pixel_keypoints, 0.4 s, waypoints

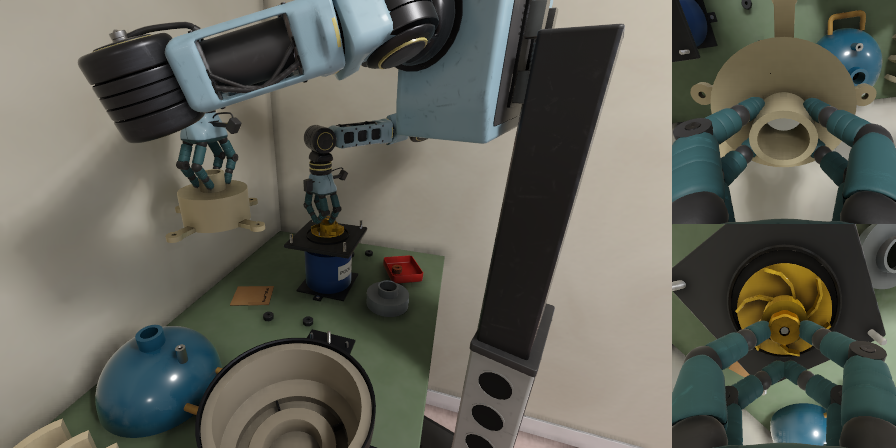R -40 -14 957, 1 92 40, 65 30 -70, 19, tips 19 -17 130, 19 18 131, -19 5 125, -19 -5 125. L -257 -92 704, 1 92 40, -46 36 -81, 30, tips 18 23 130, 19 -23 130, -19 -25 130, -19 24 130. Base. Camera 594, -1 -91 -40

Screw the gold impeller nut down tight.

R483428504483488501485492508t500521491i500467482m500483490r500517490 L366342498370434507383428490t500474488i507540476m507542476r507459476 B500500500
